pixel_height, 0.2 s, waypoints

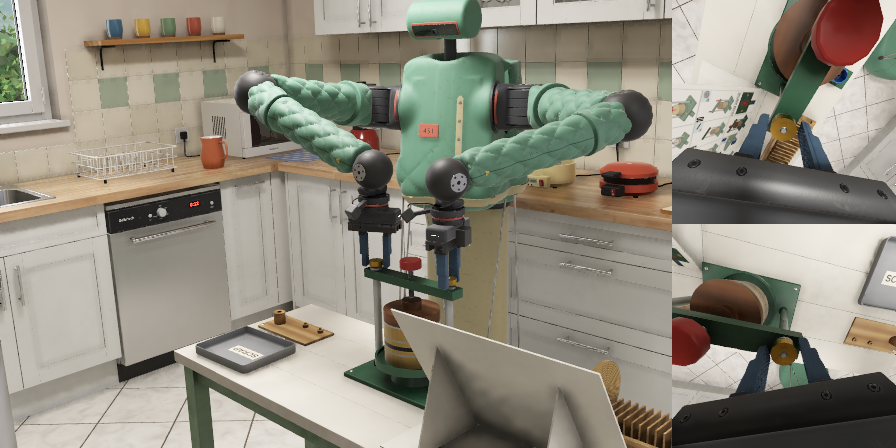R 67 500 1679, 0 100 0, -92 0 38, 39. L 208 499 1523, 0 100 1, 57 -1 82, 39. Base. Camera 762, -1 24 97, 100 5 0

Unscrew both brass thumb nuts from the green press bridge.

R375259264499599500500 L448278264500599500500 B500500500
